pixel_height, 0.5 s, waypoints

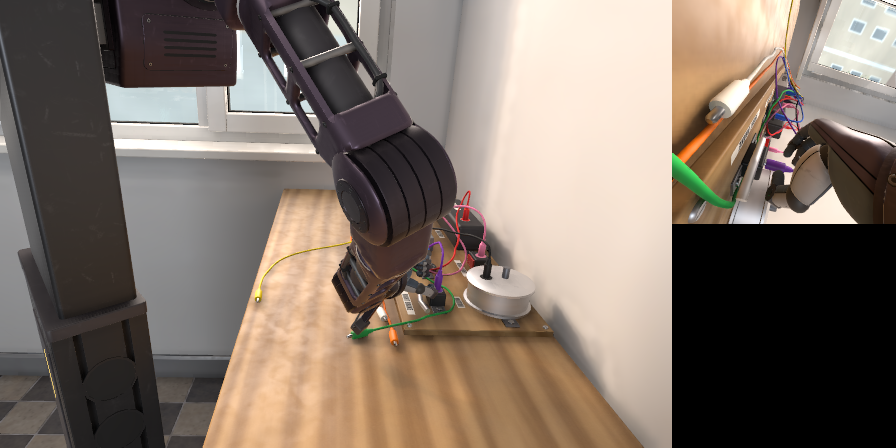R 182 361 679, 89 40 21, -13 -23 97, 12, tips 15 22 90, 14 56 92, 5 37 64, -8 34 55, -18 33 50. Base. Camera 420, 1 36 93, 100 -3 0

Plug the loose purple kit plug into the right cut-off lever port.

R427241139515517519499t500500501i500500500m500500498r500500500l500500500 B500500500
